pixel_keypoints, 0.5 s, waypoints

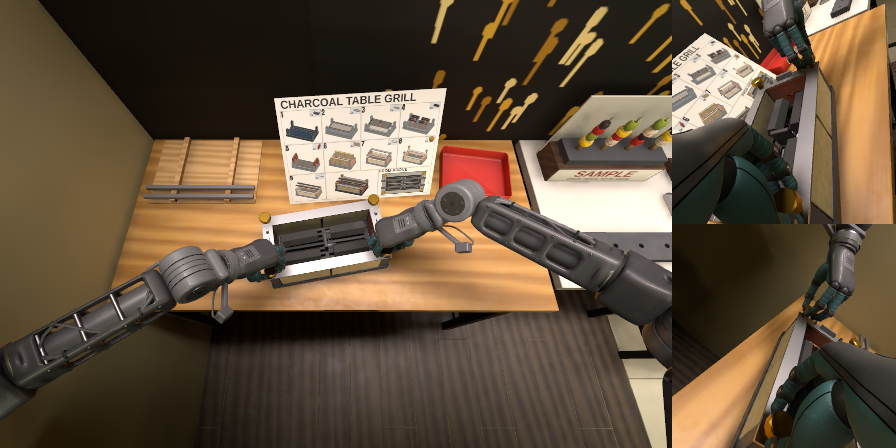R 122 60 735, -2 40 91, -99 11 -7, 21, tips 15 29 124, 24 64 125, 6 65 125, -10 41 58. L -151 108 713, 1 39 92, -76 60 -24, 20, tips 16 -28 124, 24 -63 125, 6 -64 125, -10 -41 59. Base. Head 1 66. Camera 824, 0 -40 -91

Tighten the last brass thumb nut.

R559509500555542495545533506t501514496i499494499m500494498r499502498 L420542503428567509439568493t501482494i499508498m500509497r500499497 B500500500 E500500
